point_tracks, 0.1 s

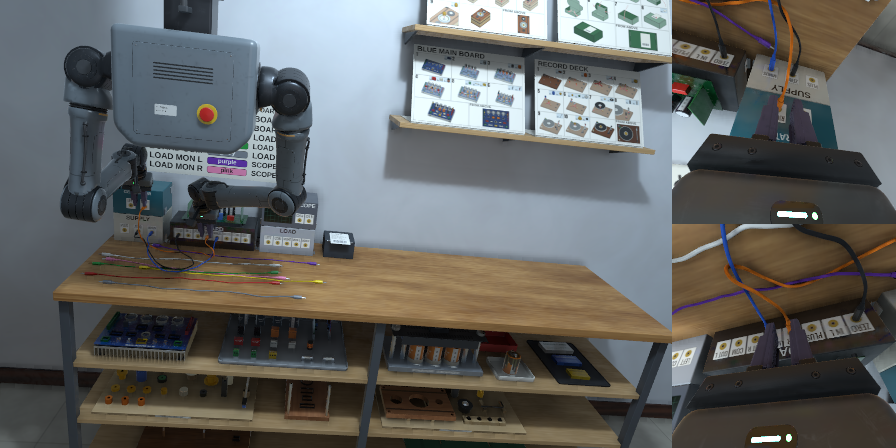R -480 33 1819, -9 72 69, -99 -11 -1, 20. L -704 -81 1765, -18 71 68, -98 -7 -18, 20. Base. Camera 1549, 11 -94 -32
0: (202.4, 208.0, 1.736)
1: (210.8, 232.6, 1.819)
2: (200.1, 231.4, 1.819)
10: (135.7, 174.6, 1.683)
11: (133.2, 200.1, 1.761)
12: (145.0, 200.9, 1.768)
base: (0.000, 0.000, 0.000)

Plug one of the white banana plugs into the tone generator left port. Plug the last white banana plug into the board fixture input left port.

0: (204.4, 207.4, 1.720)
1: (214.7, 232.8, 1.800)
2: (204.4, 231.0, 1.805)
10: (134.8, 175.5, 1.671)
11: (129.9, 201.3, 1.744)
12: (142.0, 201.7, 1.757)
